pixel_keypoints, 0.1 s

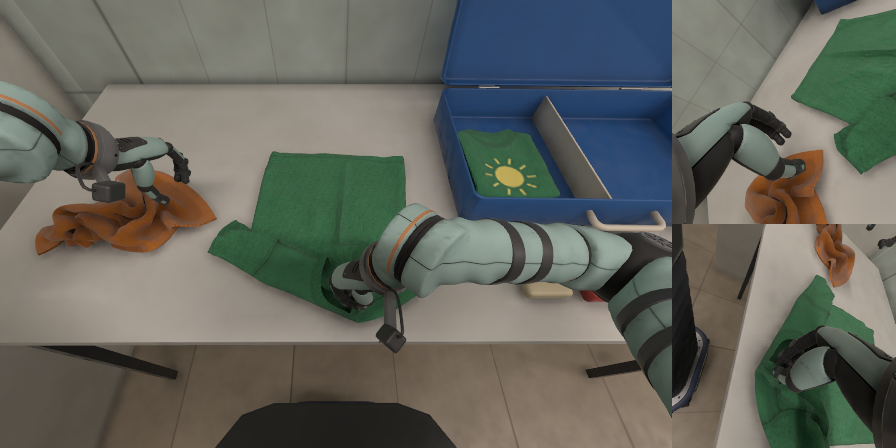R 35 125 457, 22 67 71, -82 -27 50, 0, tips 14 40 101, 18 49 104, 3 48 104. L -256 -57 462, 0 55 83, -33 79 -52, 32, tips 13 -17 104, 18 -62 105, 3 -62 105. Base. Head 0 44. Camera 497, 0 -55 -83

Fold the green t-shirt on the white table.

R505566523526633518515625517t501511495i499489496m500497499 L292349500t500500500i500501500m500501500 B500500500
